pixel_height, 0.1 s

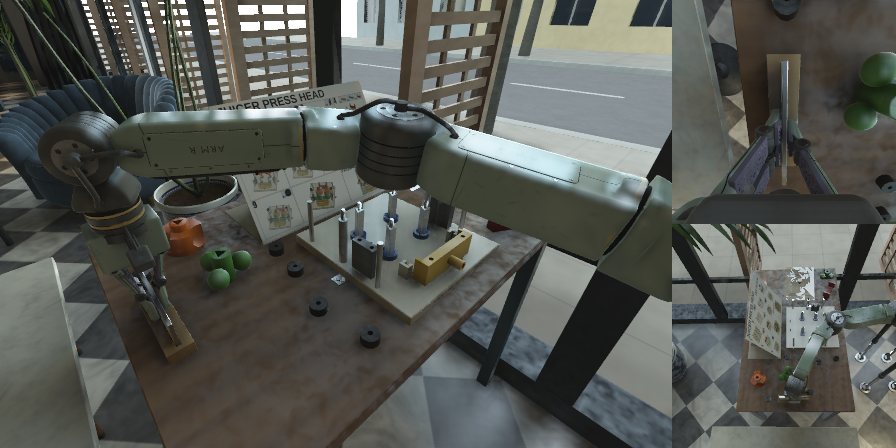R -283 371 361, 0 100 1, 76 -1 65, 5. Base. Camera 422, -1 54 84, 100 1 0

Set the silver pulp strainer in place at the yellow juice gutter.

R151291069500500500495 B500500500
